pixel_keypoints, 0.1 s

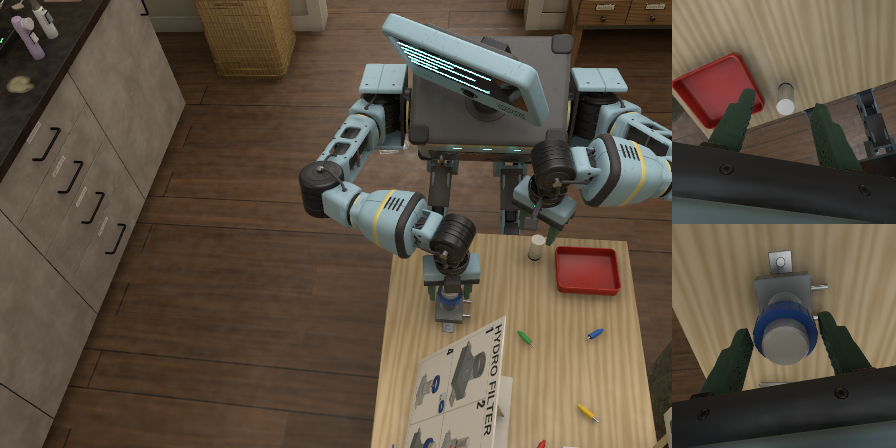R 244 149 1301, 12 59 80, 99 -5 -11, 61. L 415 15 1249, 13 58 80, -72 -50 48, 52. Base. Camera 1235, -12 -58 -80

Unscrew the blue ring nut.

R614557500595591508630613492 L707455500 B500500500
